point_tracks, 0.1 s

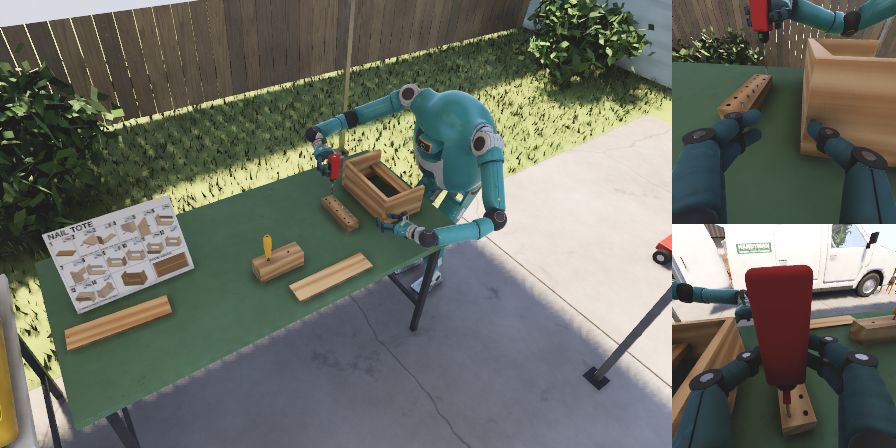R -11 -230 1965, 41 77 -49, -90 26 -34, 35, tips 0 -26 145, 12 26 146, -12 26 146. L 206 -22 1923, -65 -34 68, 76 -39 53, 50, tips 0 34 145, 12 -33 146, -12 -33 146. Base. Camera 1359, 5 -73 -68
0: (321.7, 150.9, 2.024)
1: (338.3, 168.7, 1.975)
2: (326.8, 171.5, 1.956)
3: (0.000, -0.026, 0.145)
4: (0.012, 0.026, 0.146)
5: (-0.012, 0.026, 0.146)
10: (404.7, 227.7, 1.841)
11: (389.2, 214.8, 1.942)
12: (377.7, 221.1, 1.905)
13: (0.000, 0.034, 0.145)
14: (0.012, -0.033, 0.146)
15: (-0.012, -0.033, 0.146)
base: (0.000, 0.000, 0.000)

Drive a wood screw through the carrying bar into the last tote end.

0: (321.7, 151.3, 2.026)
1: (336.7, 169.6, 1.974)
2: (328.2, 171.6, 1.961)
3: (0.000, 0.014, 0.123)
4: (0.012, -0.007, 0.132)
5: (-0.012, -0.007, 0.132)
10: (404.7, 227.7, 1.841)
11: (389.2, 214.8, 1.942)
12: (377.5, 221.1, 1.904)
13: (0.000, 0.035, 0.145)
14: (0.012, -0.034, 0.146)
